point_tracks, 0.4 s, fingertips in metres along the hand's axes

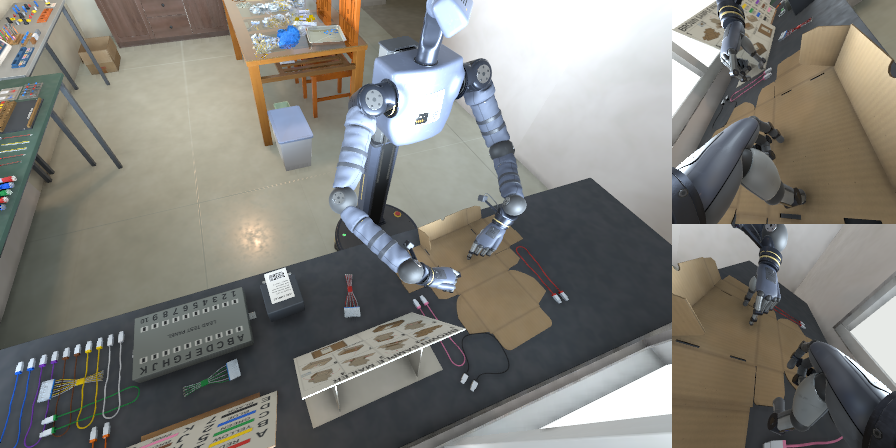R 364 206 1052, 23 53 82, 97 -23 -12, 30, tips 16 16 107, 16 78 108, 6 44 75, -10 40 66, -22 39 60. L 541 104 1182, -2 62 79, 70 -56 45, 54, tips 15 3 124, 15 -89 125, 6 -44 73, -10 -40 65, -22 -39 59. Base. Camera 1012, 2 -60 -80
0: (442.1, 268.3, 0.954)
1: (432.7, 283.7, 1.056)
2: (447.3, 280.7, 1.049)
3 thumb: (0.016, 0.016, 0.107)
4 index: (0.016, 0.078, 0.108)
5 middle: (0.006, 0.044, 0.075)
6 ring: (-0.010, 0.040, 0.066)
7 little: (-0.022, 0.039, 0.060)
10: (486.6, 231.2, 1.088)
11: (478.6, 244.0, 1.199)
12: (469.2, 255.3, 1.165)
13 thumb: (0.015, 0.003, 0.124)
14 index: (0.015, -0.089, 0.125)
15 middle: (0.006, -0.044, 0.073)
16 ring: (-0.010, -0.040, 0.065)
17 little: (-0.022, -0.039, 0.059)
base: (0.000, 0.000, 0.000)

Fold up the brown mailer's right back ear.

0: (439.4, 278.6, 0.994)
1: (430.6, 293.7, 1.093)
2: (444.6, 290.8, 1.088)
4 index: (0.016, 0.078, 0.107)
6 ring: (-0.011, 0.040, 0.066)
7 little: (-0.021, 0.039, 0.060)
10: (484.2, 234.8, 1.111)
11: (475.5, 247.6, 1.220)
12: (468.1, 256.5, 1.194)
13 thumb: (0.015, -0.003, 0.125)
14 index: (0.015, -0.091, 0.125)
